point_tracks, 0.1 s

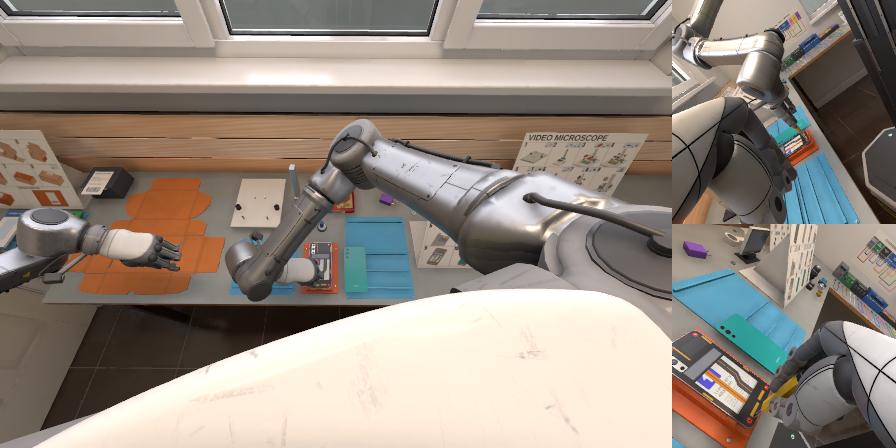R -85 159 741, 6 49 87, 99 -11 -1, 4, tips 17 42 133, 26 62 135, 7 62 135, -11 36 73. L -408 109 625, 30 47 83, -95 15 26, 0, tips 23 -48 87, 19 -50 134, 6 -47 80, -11 -44 71. Base. Head -18 60. Camera 837, 0 -50 -87
0: (299.2, 262.2, 0.636)
1: (302.8, 276.5, 0.741)
2: (310.6, 275.7, 0.741)
3: (0.017, 0.042, 0.133)
4: (0.026, 0.062, 0.135)
5: (0.007, 0.062, 0.135)
6: (-0.011, 0.036, 0.073)
10: (126.5, 247.3, 0.526)
11: (170.6, 266.3, 0.628)
12: (176.8, 265.5, 0.622)
13: (0.023, -0.048, 0.087)
14: (0.019, -0.050, 0.134)
15: (0.006, -0.047, 0.080)
16: (-0.011, -0.044, 0.071)
base: (0.000, 0.000, 0.000)
head: (-0.315, 1.046)

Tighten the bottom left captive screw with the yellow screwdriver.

0: (299.5, 262.4, 0.637)
1: (303.7, 276.6, 0.742)
2: (310.3, 275.9, 0.741)
3: (0.021, 0.061, 0.125)
4: (0.024, 0.052, 0.131)
5: (0.006, 0.053, 0.130)
14: (0.018, -0.051, 0.134)
head: (-0.313, 1.046)
